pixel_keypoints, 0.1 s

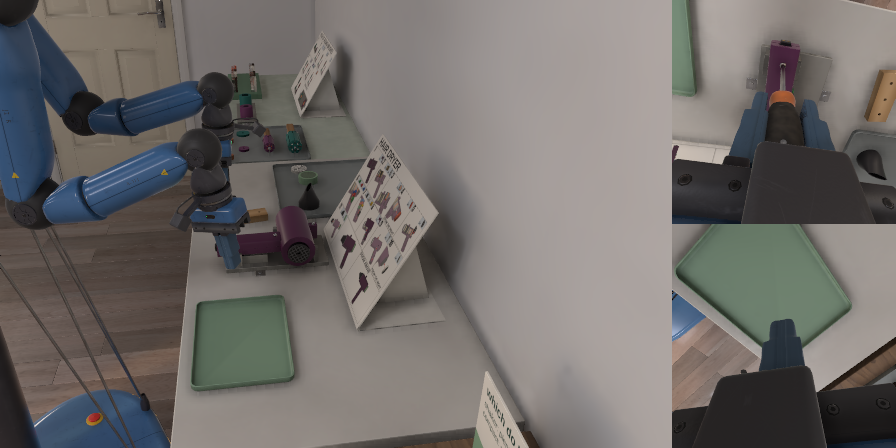R -194 68 1133, 17 86 47, 92 3 -38, 0. L -256 -82 1359, -3 87 49, -16 -49 86, 30. Base. Camera 802, 1 -87 -49

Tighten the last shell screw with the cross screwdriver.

R380468500 L383370500387441490386447509 B500500500
